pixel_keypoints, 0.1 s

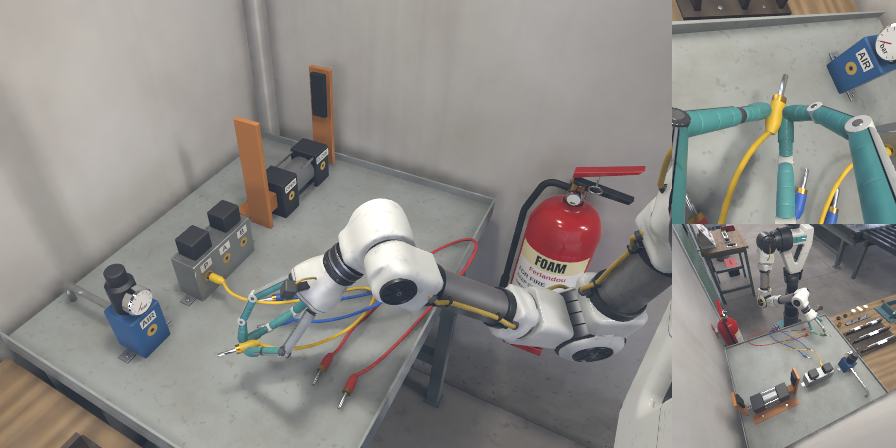R -138 184 813, -69 59 43, -19 -71 68, 6, tips 0 -20 198, 6 0 201, 0 2 199. Base. Camera 763, -2 -76 -65

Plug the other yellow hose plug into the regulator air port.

R428640485377703492389647526t500529490i457478474m536477476 B500500500
